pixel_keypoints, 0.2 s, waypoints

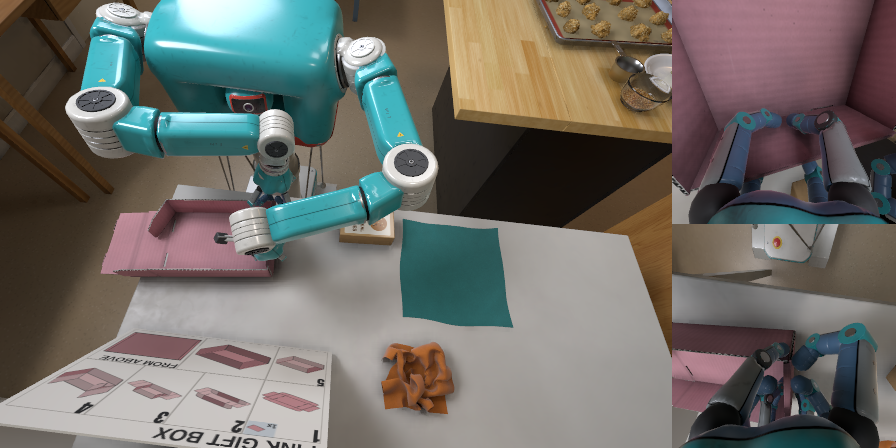R -154 -59 777, -20 49 85, 70 68 -23, 7, tips 0 -1 124, 19 0 91, 0 20 91, -19 0 91. L -150 50 761, -4 18 98, -69 -72 10, 12, tips 0 13 121, 13 0 121, 0 -12 121, -12 0 120. Base. Camera 1488, 5 -46 -88

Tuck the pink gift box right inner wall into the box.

R437413501433457500438465502t500506496i501500500m500500500r500500500 L426519501433524500438534502t501492495i481497488m504517490r514497492 B500500500
